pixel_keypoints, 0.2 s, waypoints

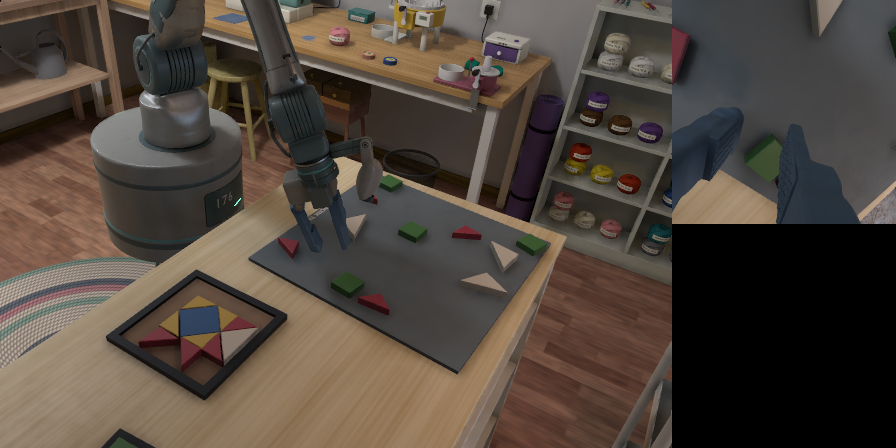R 8 29 1020, 27 80 53, 96 -20 -19, 34. Base. Camera 676, 6 -82 -57

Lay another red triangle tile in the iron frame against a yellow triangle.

R523434517524519520551502535
